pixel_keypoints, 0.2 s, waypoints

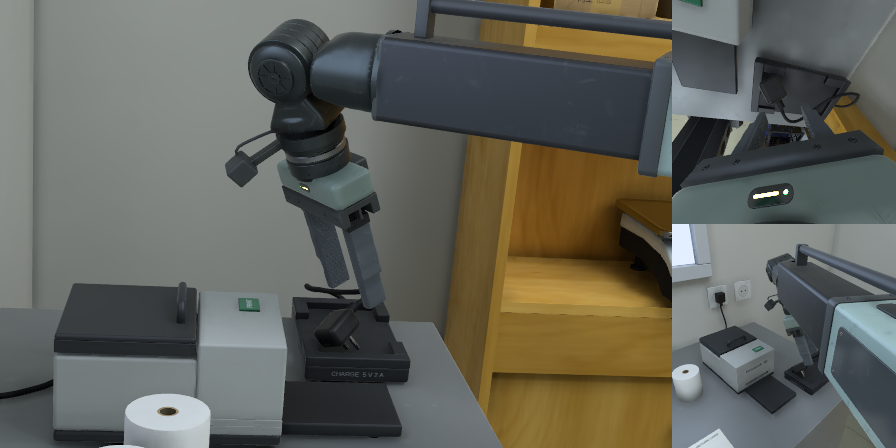R 19 64 1143, 24 86 46, -55 -27 79, 58. Camera 455, 8 -96 -27

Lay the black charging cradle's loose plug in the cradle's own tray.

R494402494540568494499536494
